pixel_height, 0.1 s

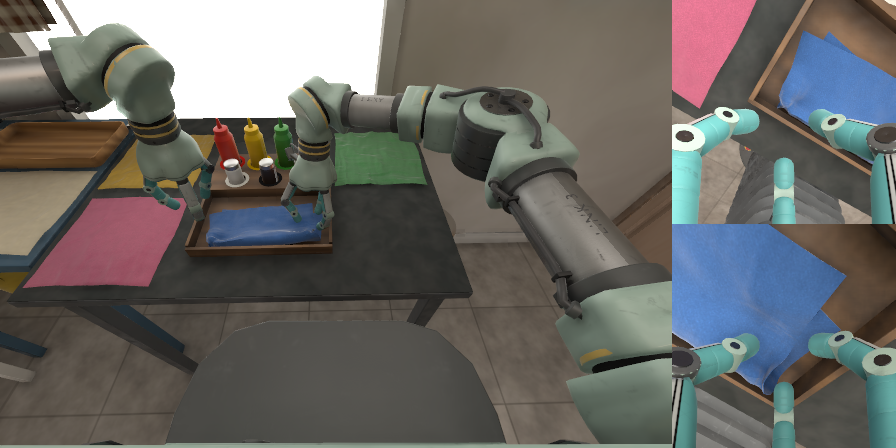R -52 466 409, -8 98 -19, 99 10 12, 46, tips 0 -31 147, 27 15 147, -27 15 146. L -270 376 363, -9 100 2, 43 2 90, 46, tips 0 31 147, 27 -16 147, -27 -16 147. Base. Head 0 50. Camera 511, 0 77 64, 100 0 0

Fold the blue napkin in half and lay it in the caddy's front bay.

R312219033500500500499t500500500i500500500m501501500 L191202135500500500499t500500500i500500500m500500500 B500500500
